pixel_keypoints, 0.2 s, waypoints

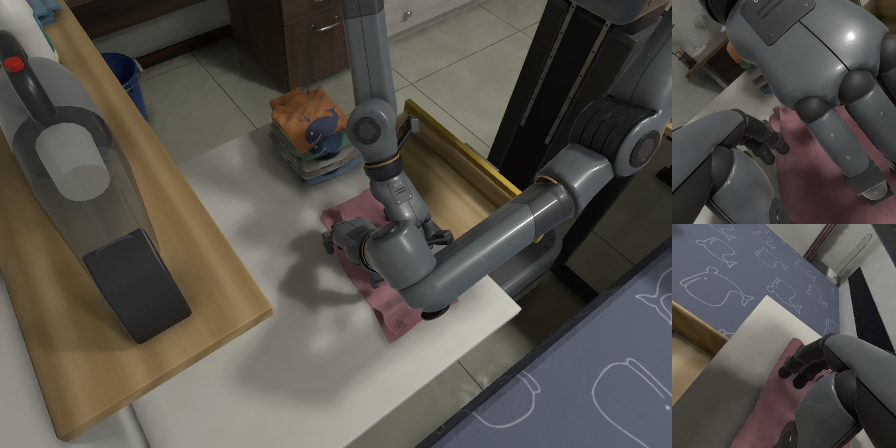R 127 18 866, 1 58 82, 53 69 -49, 80, tips 17 -2 124, 28 95 125, 6 95 125, -17 95 121. L 44 65 835, 0 57 82, 52 71 -48, 79, tips 16 1 124, 28 -94 125, 6 -95 124, -17 -95 121. Base. Camera 1496, 0 -57 -82

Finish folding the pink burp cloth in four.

R574459510550489510584549507t500501500i500500500r500500500 L527500511540590508509525511t500500500i500500500m500500500r500500500 B500500500
